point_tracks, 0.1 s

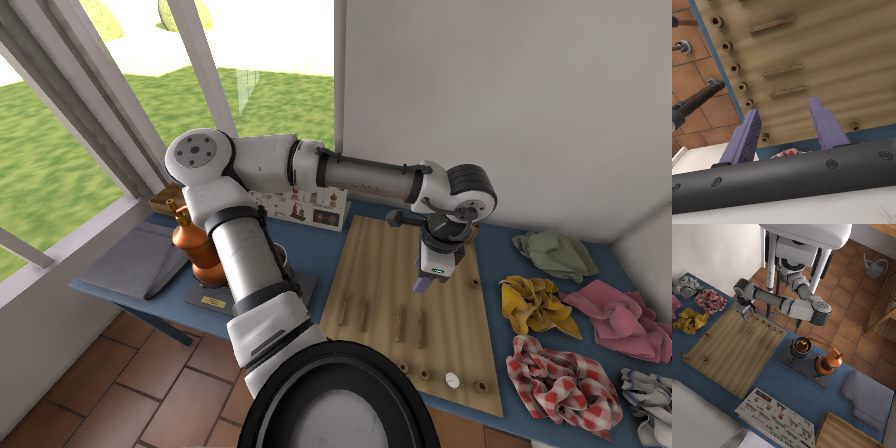R 180 108 484, -1 67 74, 27 -71 65, 54. Base. Camera 701, 0 -68 -74
0: (438.4, 238.7, 0.395)
1: (418.6, 289.1, 0.460)
2: (419.4, 259.5, 0.508)
base: (0.000, 0.000, 0.000)

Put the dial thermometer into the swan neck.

0: (462.9, 265.6, 0.380)
1: (439.2, 314.0, 0.444)
2: (438.1, 281.0, 0.492)
